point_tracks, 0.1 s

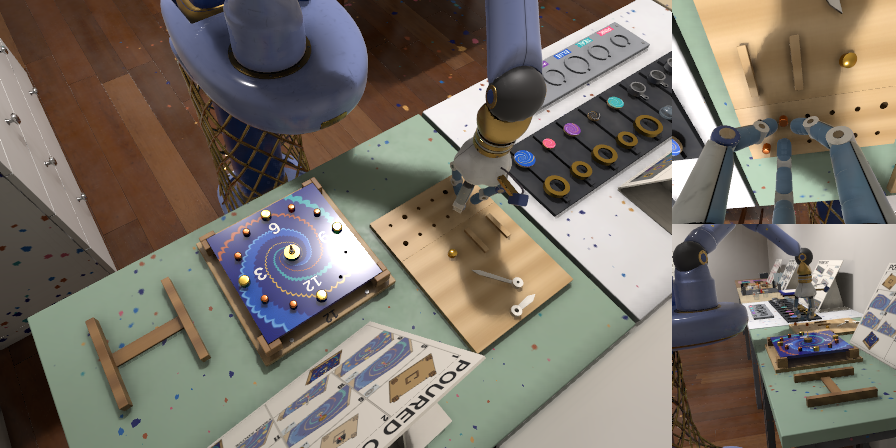R 239 -49 801, -1 50 87, -100 -8 4, 19, tips 0 -17 147, 15 9 146, -15 9 146. Base. Camera 715, 1 -50 -86
0: (484.7, 154.9, 0.697)
1: (475.4, 197.1, 0.800)
2: (454.2, 195.5, 0.801)
3: (0.000, -0.017, 0.147)
4: (0.015, 0.009, 0.146)
5: (-0.015, 0.009, 0.146)
base: (0.000, 0.000, 0.000)

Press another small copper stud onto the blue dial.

0: (483.1, 159.9, 0.706)
1: (473.5, 200.9, 0.809)
2: (453.9, 199.5, 0.811)
3: (0.000, -0.014, 0.147)
4: (0.013, 0.008, 0.146)
5: (-0.014, 0.008, 0.146)
